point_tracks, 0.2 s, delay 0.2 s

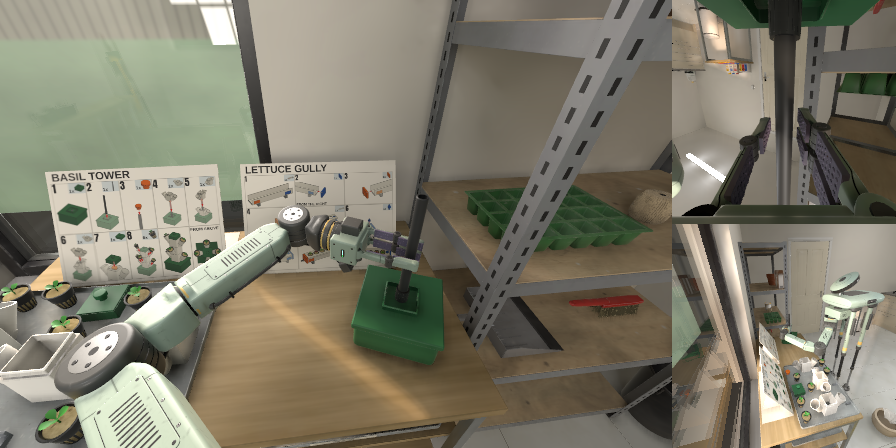R 140 61 515, 93 23 -30, 38 -54 75, 33. Base. Head -18 36. Camera 1364, 0 -81 -59
0: (349.3, 239.4, 0.551)
1: (406.6, 264.5, 0.495)
2: (411.6, 246.6, 0.535)
base: (0.000, 0.000, 0.000)
head: (-0.318, 0.628)

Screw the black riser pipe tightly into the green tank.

0: (353.9, 216.8, 0.515)
1: (412.1, 251.4, 0.474)
2: (416.9, 233.8, 0.514)
